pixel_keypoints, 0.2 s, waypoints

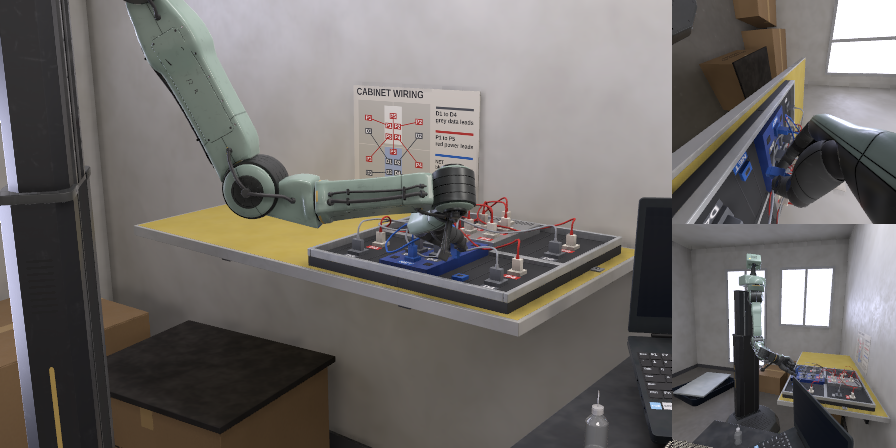R 228 40 1602, 57 42 71, -73 -15 67, 1, tips 19 41 148, 22 69 150, 8 54 76, -14 52 68. Base. Camera 531, -2 -97 -24

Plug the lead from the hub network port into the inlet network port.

R590511508624549508617548506t502516495i502484494m500500500r500500500 B500500500
